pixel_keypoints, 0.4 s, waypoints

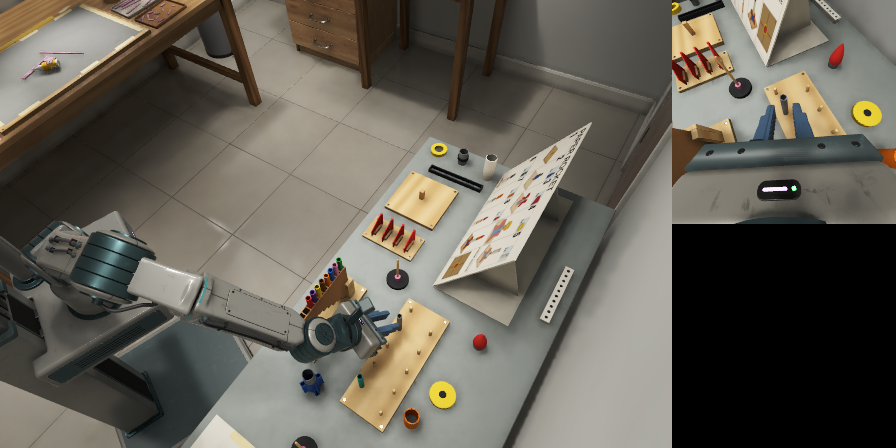R 113 211 980, 70 1 71, 53 66 -53, 24. Base. Camera 1785, -11 -57 -81

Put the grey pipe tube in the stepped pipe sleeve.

R524653527554629524566652525 B500500500
